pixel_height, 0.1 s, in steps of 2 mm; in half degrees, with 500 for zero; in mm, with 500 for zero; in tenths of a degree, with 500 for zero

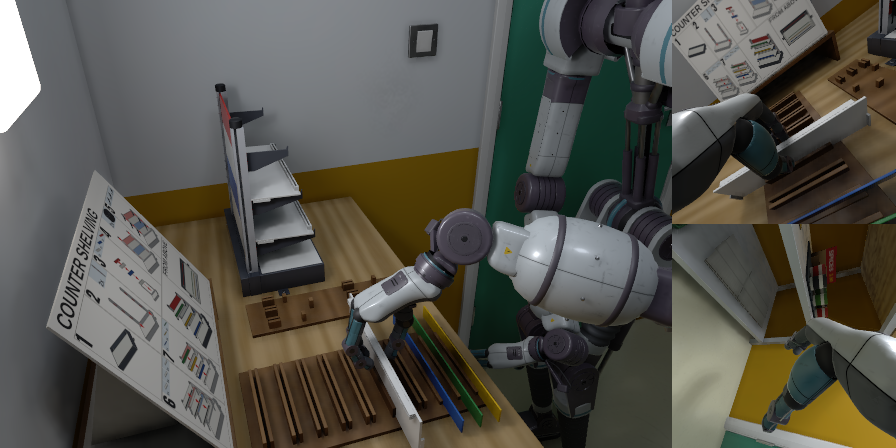R 432 1071 1107, -1 73 68, -100 -3 2, 119, tips 21 -14 152, 30 130 154, 6 130 154. L 55 605 653, -5 100 -2, 97 6 25, 24, tips 21 -36 153, 30 -80 155, 5 -80 154. Base. Camera 1534, -1 48 88, 100 3 0

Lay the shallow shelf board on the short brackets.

R493360232t500500500i500500500m500500500 L377350465500500500492t500495500i500505500m500504500
